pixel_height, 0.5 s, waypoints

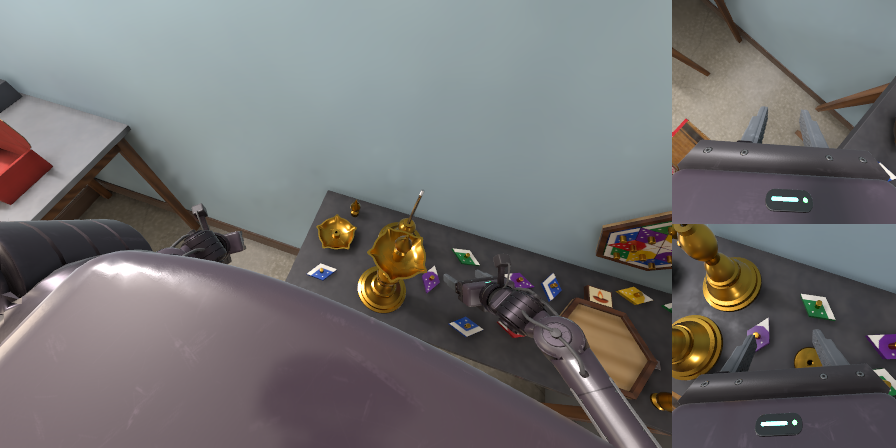R 337 729 244, -9 79 61, 99 1 14, 78. L -290 698 326, -14 87 48, 96 0 28, 44. Base. Camera 817, 0 87 48, 100 0 0

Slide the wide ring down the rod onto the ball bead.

R476295045493521498500 L227243119 B500500500
